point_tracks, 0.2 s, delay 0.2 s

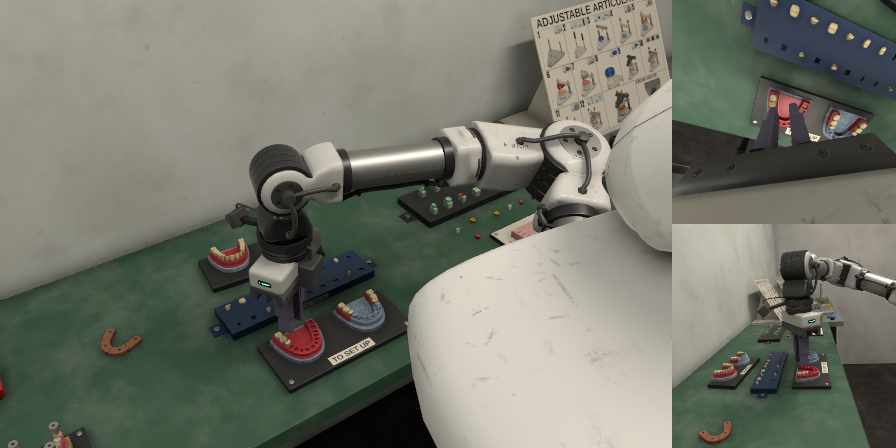R -62 127 884, 1 80 60, 42 -55 73, 16. Base. Camera 689, -1 -80 -60
0: (285.0, 247.6, 0.812)
1: (283.8, 324.5, 0.871)
2: (296.1, 307.5, 0.897)
base: (0.000, 0.000, 0.000)

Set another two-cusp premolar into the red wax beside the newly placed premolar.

0: (288.8, 224.7, 0.847)
1: (290.8, 301.0, 0.905)
2: (295.6, 284.0, 0.933)
